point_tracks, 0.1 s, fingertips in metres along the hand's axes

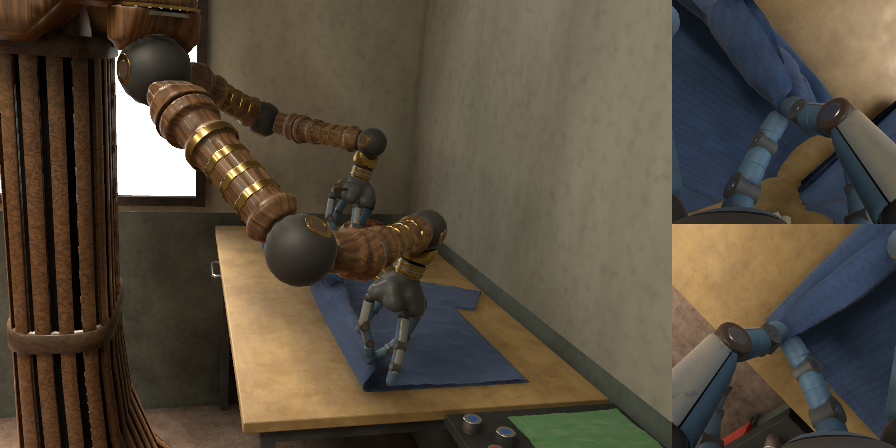R 83 268 1333, -36 92 18, 91 30 31, 0, tips 0 -9 180, 116 0 177, 0 10 179, -115 0 177. L 10 39 1787, -31 93 19, -92 -25 -29, 0, tips 0 9 180, 116 0 177, 0 -9 180, -116 0 177. Base. Camera 1484, 7 -96 -26
0: (395.7, 299.2, 1.312)
1: (370.1, 348.8, 1.330)
2: (378.5, 351.0, 1.336)
3 thumb: (0.000, -0.009, 0.180)
4 index: (0.116, 0.000, 0.177)
5 middle: (0.000, 0.010, 0.179)
6 ring: (-0.115, 0.000, 0.177)
10: (352.2, 196.9, 1.764)
11: (335.4, 235.8, 1.784)
12: (341.9, 237.5, 1.790)
13 thumb: (0.000, 0.009, 0.180)
14 index: (0.116, 0.000, 0.177)
15 middle: (0.000, -0.009, 0.180)
16 ring: (-0.116, 0.000, 0.177)
base: (0.000, 0.000, 0.000)

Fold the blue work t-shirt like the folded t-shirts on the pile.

0: (400.0, 300.5, 1.314)
1: (373.5, 349.6, 1.332)
2: (381.8, 352.0, 1.338)
3 thumb: (0.000, 0.025, 0.155)
5 middle: (0.000, -0.033, 0.141)
10: (359.0, 198.9, 1.770)
11: (342.0, 237.5, 1.790)
12: (348.4, 239.3, 1.796)
13 thumb: (0.000, -0.025, 0.155)
15 middle: (0.000, 0.037, 0.140)
